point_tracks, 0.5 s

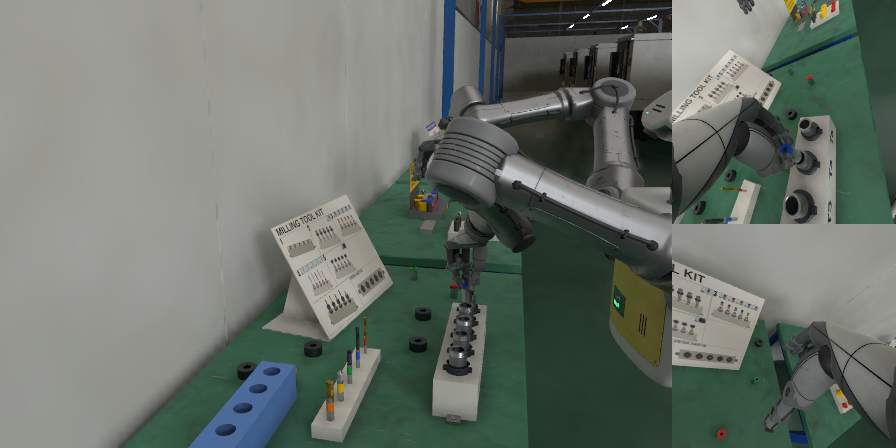R 267 -125 1632, 3 97 25, -59 -18 78, 104, tips 9 -10 133, 25 112 135, 7 113 135, -11 113 131. L 287 131 1285, 3 97 26, 33 23 -91, 13, tips 16 -37 134, 25 -65 135, 7 -67 135, -11 -47 60. Base. Camera 627, -2 -97 -25
0: (432.0, 134.1, 1.602)
1: (448.0, 180.6, 1.583)
2: (415.7, 175.0, 1.680)
3: (0.009, -0.010, 0.133)
4: (0.025, 0.112, 0.135)
5: (0.007, 0.113, 0.135)
6: (-0.011, 0.113, 0.131)
10: (468.5, 229.9, 1.255)
11: (470.9, 285.5, 1.271)
12: (462.9, 280.6, 1.300)
13: (0.016, -0.037, 0.134)
14: (0.025, -0.065, 0.135)
15: (0.007, -0.067, 0.135)
16: (-0.011, -0.047, 0.060)
base: (0.000, 0.000, 0.000)

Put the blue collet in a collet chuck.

0: (432.0, 134.1, 1.602)
1: (448.1, 180.6, 1.583)
2: (415.7, 175.0, 1.680)
10: (471.2, 235.1, 1.254)
11: (469.7, 289.3, 1.279)
12: (464.8, 285.9, 1.297)
13: (0.016, -0.052, 0.129)
14: (0.024, -0.058, 0.133)
15: (0.006, -0.059, 0.132)
16: (-0.011, -0.046, 0.060)
